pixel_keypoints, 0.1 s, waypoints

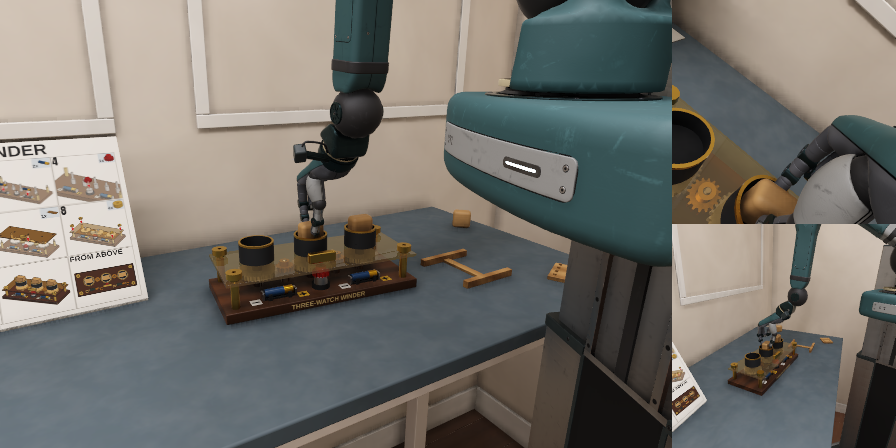R -46 2 865, -7 96 28, -42 -28 86, 12, tips 14 27 124, 15 65 125, 7 45 62. Base. Camera 385, 1 -95 -31

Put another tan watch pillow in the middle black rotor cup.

R481401502476504506472499495t503508498i501492498m500500500 B500500500
